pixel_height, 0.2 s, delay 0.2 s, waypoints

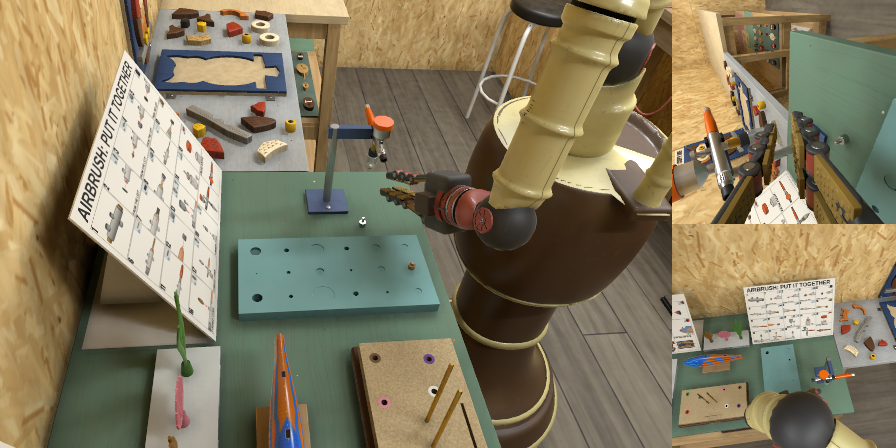R 168 608 765, -40 45 79, 10 88 -45, 16. Base. Camera 713, 7 68 73, 100 -10 0

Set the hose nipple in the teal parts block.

R384196089455552534500 B500499500
